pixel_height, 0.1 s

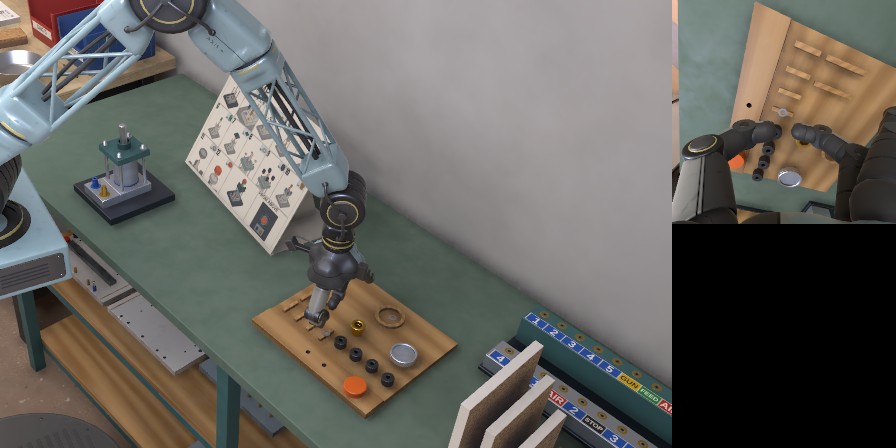R 95 1110 1145, -1 100 0, 46 0 89, 18, tips 0 -22 158, 30 125 157, 0 19 160, -30 125 157. Camera 1187, 6 61 79, 100 -10 0

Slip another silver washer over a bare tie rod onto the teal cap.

R327319057500500499500t500500500i500500500m500500500r500500500
